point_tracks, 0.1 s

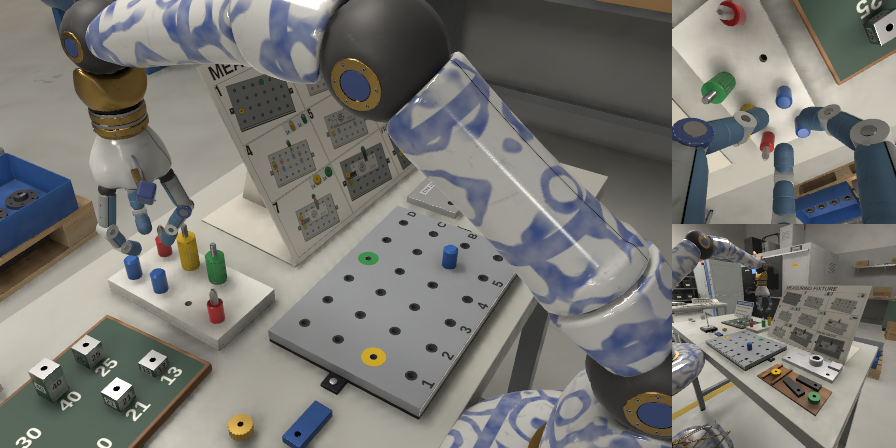R -232 13 793, 1 80 59, -100 -3 6, 30, tips 0 -23 146, 20 11 146, -20 11 146. Base. Camera 593, -1 -80 -60
0: (127.8, 149.1, 0.722)
1: (167.4, 234.3, 0.792)
2: (127.9, 233.1, 0.795)
3: (0.000, -0.023, 0.146)
4: (0.020, 0.011, 0.146)
5: (-0.020, 0.011, 0.146)
base: (0.000, 0.000, 0.000)

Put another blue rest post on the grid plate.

0: (129.6, 157.0, 0.728)
1: (168.7, 240.9, 0.798)
2: (129.4, 239.6, 0.801)
3: (0.000, -0.022, 0.146)
4: (0.020, 0.012, 0.146)
5: (-0.020, 0.012, 0.146)
